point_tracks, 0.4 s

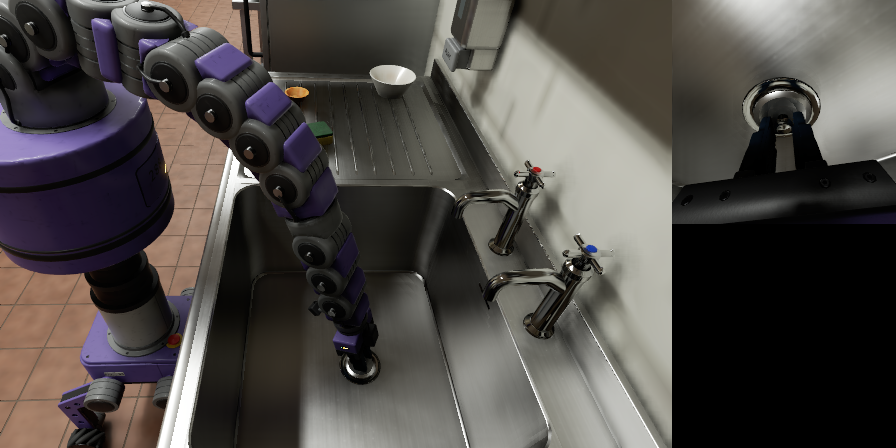R 57 294 904, 21 78 59, 36 -62 69, 23. Base. Camera 1472, 5 -73 -68
0: (351.1, 323.2, 0.833)
1: (358.2, 366.8, 0.889)
2: (364.5, 350.0, 0.919)
base: (0.000, 0.000, 0.000)

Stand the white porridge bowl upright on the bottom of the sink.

0: (351.3, 323.2, 0.833)
1: (357.5, 369.4, 0.884)
2: (365.7, 347.4, 0.923)
